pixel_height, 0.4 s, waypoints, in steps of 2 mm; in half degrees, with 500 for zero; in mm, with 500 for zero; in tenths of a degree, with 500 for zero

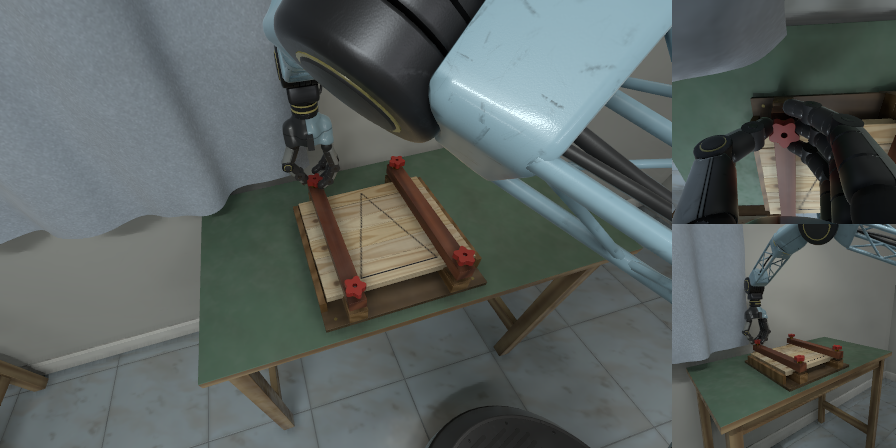R -85 499 621, 0 100 0, 98 0 18, 25, tips 0 -25 174, 30 7 174, 0 24 178, -30 15 176. Base. Camera 1385, -4 74 67, 100 5 0

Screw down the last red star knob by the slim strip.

R313175442500503500485t500519493i500500500m500482494r500492497 B500500500
